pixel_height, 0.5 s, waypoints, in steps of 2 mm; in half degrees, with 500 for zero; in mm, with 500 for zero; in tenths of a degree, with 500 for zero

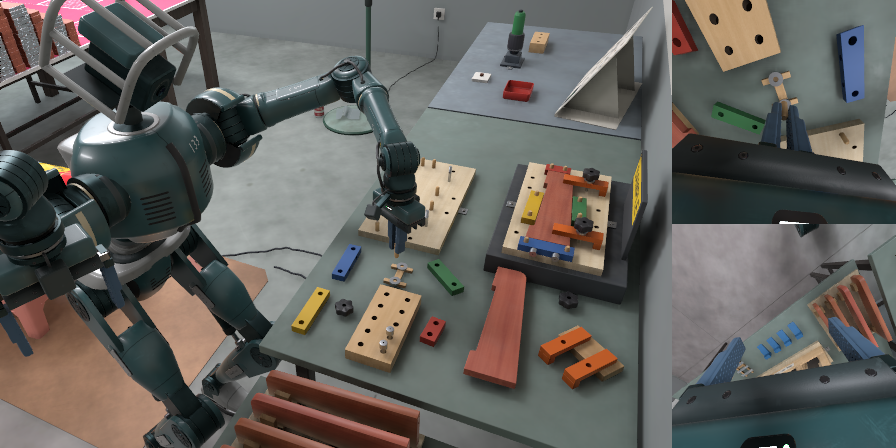R -361 519 497, 1 100 0, 75 -1 66, 110. L 105 737 901, 1 100 -1, -59 1 81, 9. Base. Camera 1605, -2 60 80, 100 3 0

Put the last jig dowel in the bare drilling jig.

R071319543500500500500 L409221427500500501491 B500500500
